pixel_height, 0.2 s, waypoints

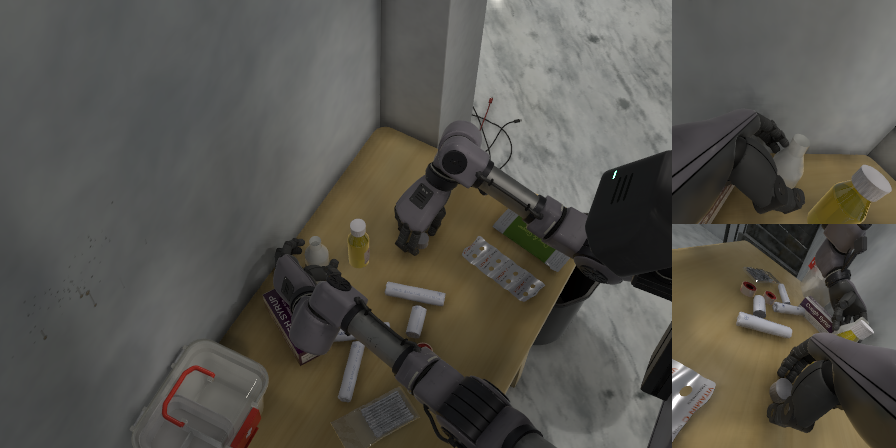R 111 1584 958, 0 100 0, -73 0 -69, 38, tips 15 20 124, 23 74 125, 5 73 125, -11 40 66, -27 38 60. L -93 1526 892, 40 57 71, 87 0 -49, 59, tips 15 -10 124, 24 -83 125, 5 -84 125, -11 -40 67, -27 -38 60. Base. Camera 1600, -3 85 53, 100 4 0

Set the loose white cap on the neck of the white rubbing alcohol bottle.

R421238016500500500493t500505500i499496500m500495500r500500500l500500500 L314255075500500500493t500495500i499505500m500504500r500500500l500500500
